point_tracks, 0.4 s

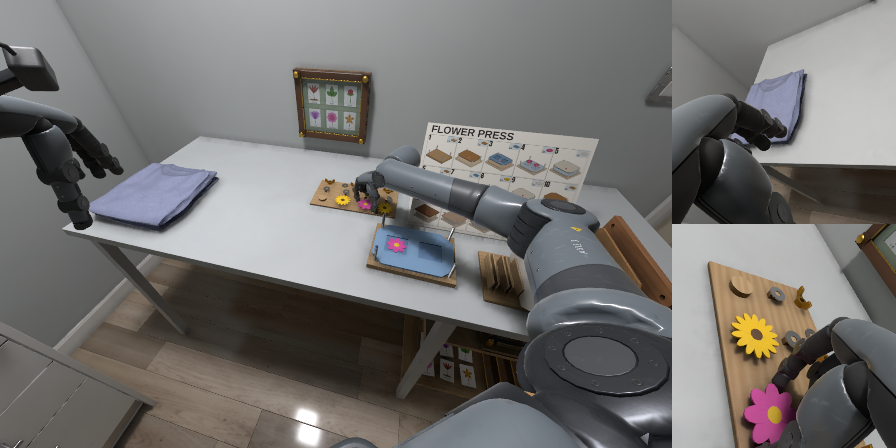R 98 -75 847, -1 71 70, -58 -57 58, 35, tips 17 7 124, 26 73 125, 6 44 73, -13 40 64. L -317 -45 332, 0 73 69, 37 64 -67, 96, tips 17 13 122, 29 -106 123, 6 -107 125, -18 -107 121. Base. Head -22 43. Camera 551, 0 -73 -69
0: (367.7, 169.5, 0.763)
1: (369.7, 204.8, 0.831)
2: (359.0, 196.2, 0.863)
3: (0.017, 0.007, 0.124)
4: (0.026, 0.073, 0.125)
5: (0.006, 0.044, 0.073)
6: (-0.013, 0.040, 0.064)
10: (13.2, 89.1, 0.250)
11: (79.4, 216.5, 0.293)
12: (103.8, 167.3, 0.371)
13: (0.017, 0.013, 0.122)
14: (0.029, -0.106, 0.123)
15: (0.006, -0.107, 0.125)
16: (-0.018, -0.107, 0.121)
base: (0.000, 0.000, 0.000)
head: (-0.382, 0.757)

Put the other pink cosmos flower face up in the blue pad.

0: (367.8, 168.7, 0.761)
1: (368.2, 202.9, 0.834)
2: (360.5, 196.7, 0.857)
3: (0.017, 0.013, 0.124)
4: (0.026, 0.068, 0.124)
5: (0.006, 0.044, 0.069)
6: (-0.013, 0.041, 0.062)
10: (13.9, 89.2, 0.250)
11: (79.9, 216.3, 0.294)
12: (104.1, 167.3, 0.372)
